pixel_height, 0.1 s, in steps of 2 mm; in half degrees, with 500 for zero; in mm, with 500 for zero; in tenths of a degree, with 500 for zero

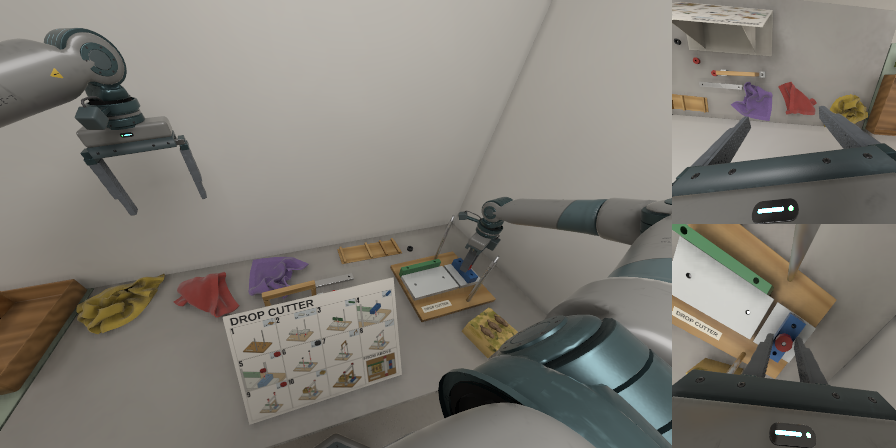R 497 666 548, 0 100 0, 76 0 65, 40. L -380 286 424, 0 100 0, -89 0 -46, 128. Base. Camera 1571, 0 65 76, 100 0 0

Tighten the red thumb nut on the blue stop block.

R466264453500440500500 L168199642 B500500500
